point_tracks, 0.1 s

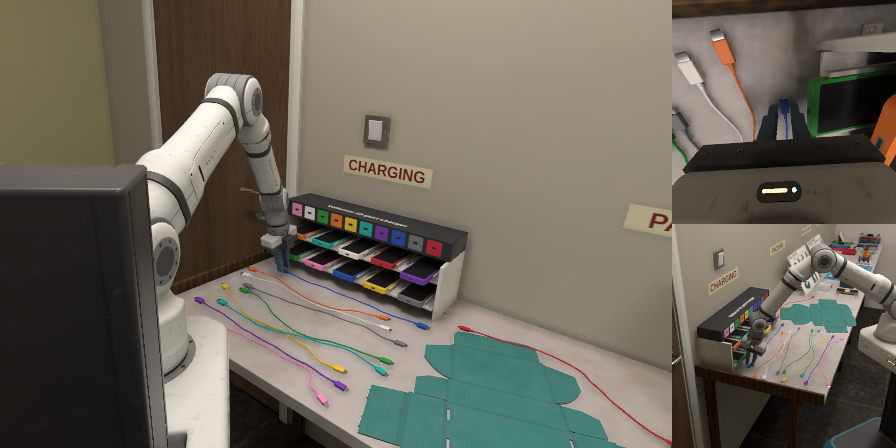R -162 129 1220, 5 89 45, 59 -40 71, 17. Base. Camera 537, 7 -95 -31
0: (277.7, 230.5, 1.166)
1: (278.3, 267.6, 1.207)
2: (286.5, 261.9, 1.233)
base: (0.000, 0.000, 0.000)

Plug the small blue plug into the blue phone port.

0: (278.0, 232.7, 1.169)
1: (278.5, 269.7, 1.210)
2: (286.7, 263.9, 1.236)
